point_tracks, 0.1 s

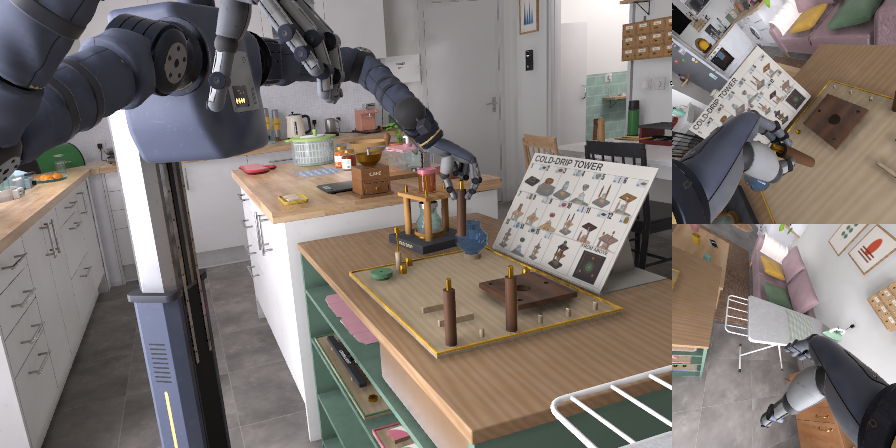R -60 -123 509, 9 97 24, 96 -3 -26, 96, tips 15 -12 123, 21 106 124, 4 106 125, -13 107 122, -28 104 102. L 290 -70 1256, 10 97 24, -99 8 7, 14, tips 15 -33 124, 23 -62 125, 5 -62 125, -10 -42 56, -22 -42 51. Base. Camera 496, -9 -97 -24
0: (255.0, -45.6, 0.481)
1: (215.6, 98.0, 0.525)
2: (330.5, 86.8, 0.494)
3: (0.015, -0.012, 0.123)
4: (0.021, 0.106, 0.124)
5: (0.004, 0.106, 0.125)
6: (-0.013, 0.107, 0.122)
7: (-0.028, 0.104, 0.102)
10: (457.4, 141.2, 1.227)
11: (452.2, 193.6, 1.257)
12: (467.0, 192.4, 1.255)
13: (0.015, -0.033, 0.124)
14: (0.023, -0.062, 0.125)
15: (0.005, -0.062, 0.125)
16: (-0.010, -0.042, 0.056)
17: (-0.022, -0.042, 0.051)
base: (0.000, 0.000, 0.000)

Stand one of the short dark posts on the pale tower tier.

0: (254.8, -46.4, 0.480)
1: (215.5, 97.4, 0.524)
2: (330.4, 86.1, 0.494)
10: (454.7, 134.2, 1.274)
11: (452.7, 184.7, 1.303)
12: (460.9, 183.8, 1.303)
13: (0.016, -0.047, 0.119)
14: (0.022, -0.053, 0.122)
15: (0.006, -0.056, 0.122)
17: (-0.021, -0.041, 0.051)
